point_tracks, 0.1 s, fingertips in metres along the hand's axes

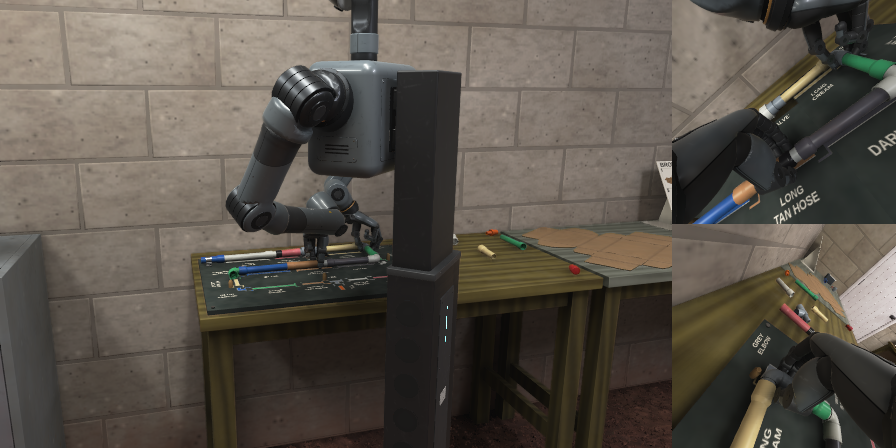R 99 77 1901, 0 97 23, 97 -5 22, 18, tips 16 32 123, 25 66 125, 6 67 125, -14 43 56. L -53 115 1748, 0 97 24, 27 23 -93, 21, tips 16 -27 123, 25 -65 125, 6 -64 125, -14 -43 56. Base. Camera 543, 0 -97 -23
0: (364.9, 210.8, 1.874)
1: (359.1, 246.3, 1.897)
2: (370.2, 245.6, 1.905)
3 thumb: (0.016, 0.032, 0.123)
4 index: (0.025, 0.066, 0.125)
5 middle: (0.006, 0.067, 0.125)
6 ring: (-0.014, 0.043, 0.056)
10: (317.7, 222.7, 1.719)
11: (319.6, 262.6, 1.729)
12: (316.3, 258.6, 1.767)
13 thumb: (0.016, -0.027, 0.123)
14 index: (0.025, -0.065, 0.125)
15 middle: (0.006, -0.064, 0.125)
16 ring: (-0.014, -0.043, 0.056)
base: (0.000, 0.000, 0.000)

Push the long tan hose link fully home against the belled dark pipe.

0: (365.0, 210.4, 1.874)
1: (361.3, 245.8, 1.899)
2: (367.9, 245.3, 1.904)
3 thumb: (0.021, 0.061, 0.110)
4 index: (0.024, 0.050, 0.120)
5 middle: (0.006, 0.051, 0.119)
6 ring: (-0.014, 0.043, 0.057)
10: (317.8, 222.8, 1.719)
11: (319.8, 262.9, 1.726)
12: (316.2, 258.6, 1.769)
13 thumb: (0.016, -0.024, 0.123)
14 index: (0.025, -0.066, 0.125)
15 middle: (0.006, -0.066, 0.125)
